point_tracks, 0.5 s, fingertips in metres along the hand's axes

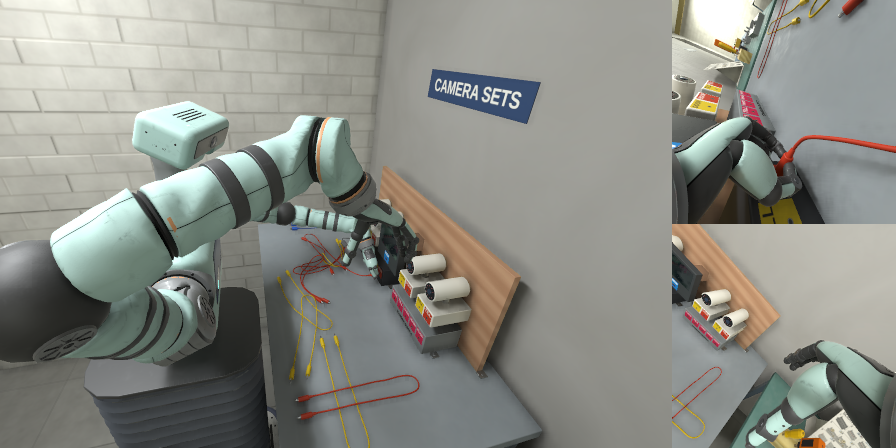R 64 52 492, -5 87 48, 96 -9 25, 81, tips 13 -10 103, 18 89 104, 3 90 105. L 146 200 1197, 27 80 54, -24 -48 84, 2, tips 15 -29 91, 15 -49 91, 6 -38 52. Base. Camera 779, 5 -87 -48
0: (385.3, 184.9, 0.434)
1: (345.3, 259.7, 0.480)
2: (404.9, 252.5, 0.505)
3 thumb: (0.013, -0.010, 0.103)
4 index: (0.018, 0.089, 0.104)
5 middle: (0.003, 0.090, 0.105)
10: (366.4, 251.7, 1.132)
11: (372.2, 273.5, 1.206)
12: (374.1, 277.1, 1.187)
13 thumb: (0.015, -0.029, 0.091)
14 index: (0.015, -0.049, 0.091)
15 middle: (0.006, -0.038, 0.052)
base: (0.000, 0.000, 0.000)

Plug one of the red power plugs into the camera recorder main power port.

0: (384.8, 184.7, 0.435)
1: (344.9, 259.5, 0.480)
2: (404.5, 252.3, 0.505)
10: (367.0, 251.5, 1.133)
11: (372.9, 273.4, 1.206)
12: (374.7, 276.7, 1.189)
13 thumb: (0.016, -0.041, 0.084)
14 index: (0.017, -0.038, 0.084)
15 middle: (0.006, -0.038, 0.053)
